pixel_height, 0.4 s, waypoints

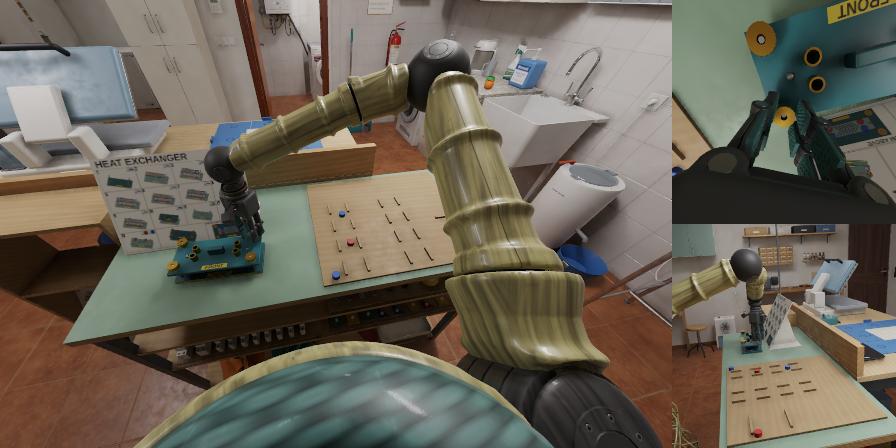R -259 510 467, 1 100 0, -92 1 39, 24. Base. Head -19 46. Camera 597, 0 71 70, 100 0 0

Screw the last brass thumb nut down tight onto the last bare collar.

R251230088501597500494 B500500500 E503498
